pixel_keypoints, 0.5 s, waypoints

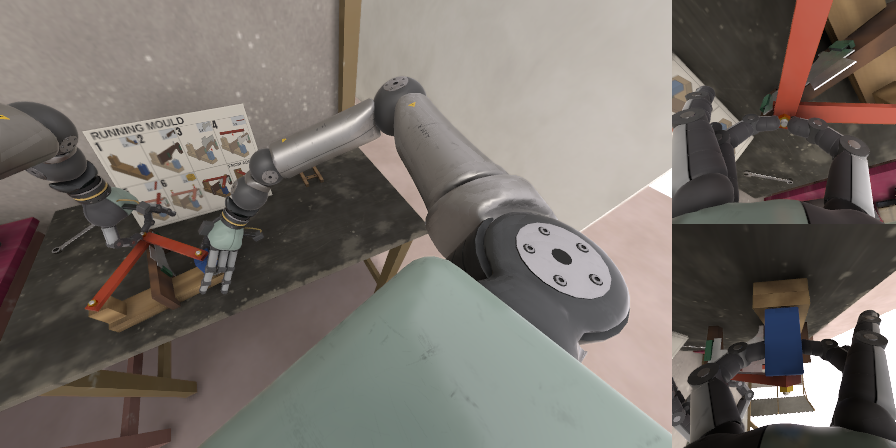R -333 100 579, -60 72 34, 52 68 -52, 30, tips 0 -25 128, 23 87 141, 0 23 130, -23 77 145. L -498 29 580, 0 61 79, -19 78 -60, 7, tips 0 13 128, 23 -82 143, 0 -12 131, -23 -84 143. Base. Camera 586, 0 -62 -79

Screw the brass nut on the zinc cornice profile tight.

R392506500370548493373563507t500508496i500503499m500487494r500501500 L272469503306520507312512498t500476479i500503502m500537461r500506502 B500500500
